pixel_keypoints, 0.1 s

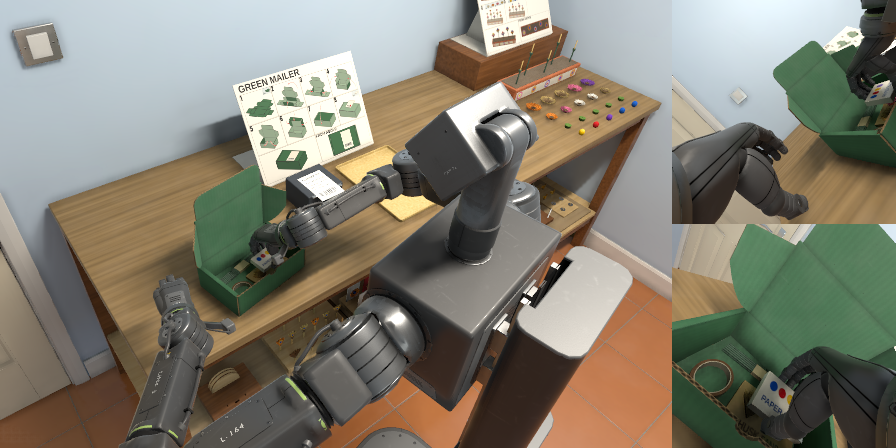R -171 78 1251, -16 67 73, -76 -55 33, 40, tips 12 8 105, 18 60 105, 4 61 105, -11 61 102, -23 57 92. L -312 159 1063, -25 33 91, 32 92 -24, 53, tips 12 -6 104, 18 -73 105, 3 -72 105, -10 -72 103, -23 -74 92. Base. Camera 1770, 5 -74 -67

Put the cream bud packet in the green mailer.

R427506520435566516422552515t500517498i500491498m500495499r500497499l500500500 L344597500350644500341588501t500500500i500499499m500500500r500500500 B500500500
